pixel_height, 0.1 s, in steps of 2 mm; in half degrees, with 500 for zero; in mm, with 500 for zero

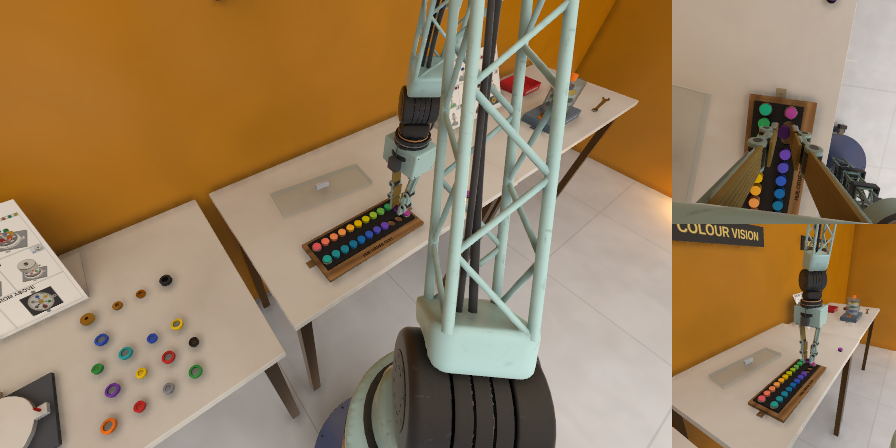R 199 704 692, 2 100 2, 58 1 -81, 23. Camera 1645, 0 76 65, 100 0 0

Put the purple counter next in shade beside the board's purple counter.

R394210466498500501477
